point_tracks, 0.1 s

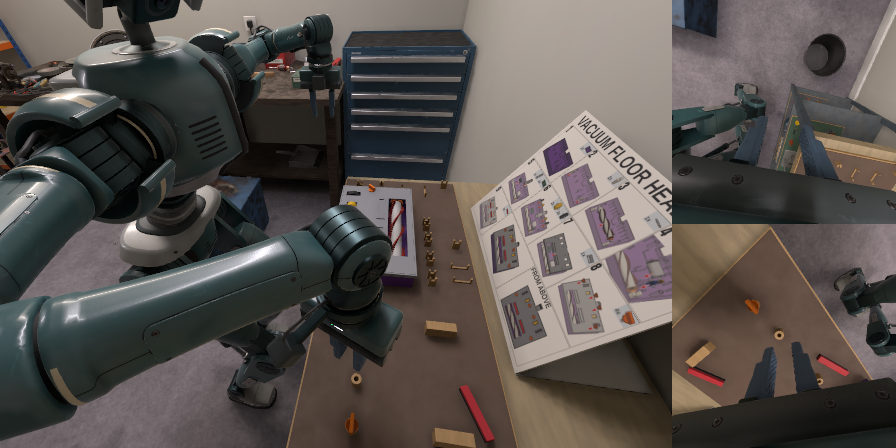R 19 177 408, 4 75 66, -83 -35 44, 20. L -37 -333 894, 4 74 67, 99 7 -13, 40. Base. Camera 507, -4 -75 -66
0: (348.3, 302.5, 0.328)
1: (361.6, 361.1, 0.399)
2: (336.6, 345.3, 0.417)
10: (319.6, 67.3, 0.814)
11: (332.4, 111.4, 0.890)
12: (312.6, 111.0, 0.898)
base: (0.000, 0.000, 0.000)

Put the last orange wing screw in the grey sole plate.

0: (348.8, 341.7, 0.300)
1: (364.8, 392.7, 0.375)
2: (334.3, 383.0, 0.385)
10: (319.6, 67.2, 0.813)
11: (332.4, 111.3, 0.890)
12: (312.6, 111.0, 0.897)
